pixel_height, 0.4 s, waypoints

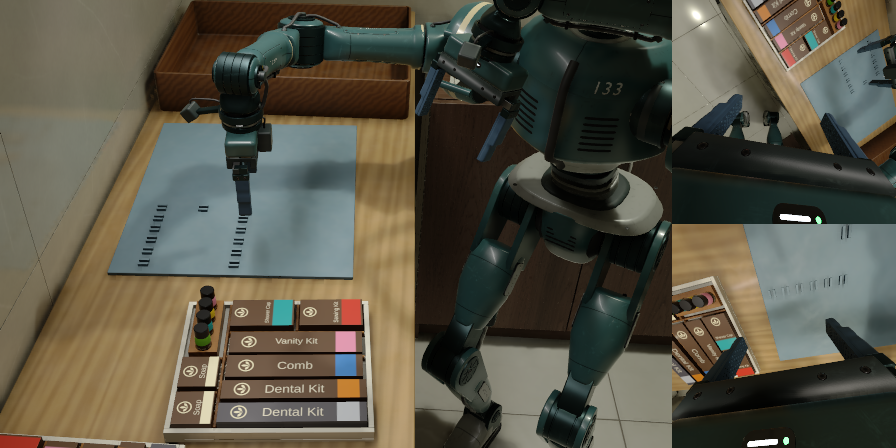R -150 791 1101, 0 100 0, -1 0 100, 110. L 163 607 979, -32 95 -6, -66 -17 73, 110. Base. Camera 956, 0 62 78, 100 0 0

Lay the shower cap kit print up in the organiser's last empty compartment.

done
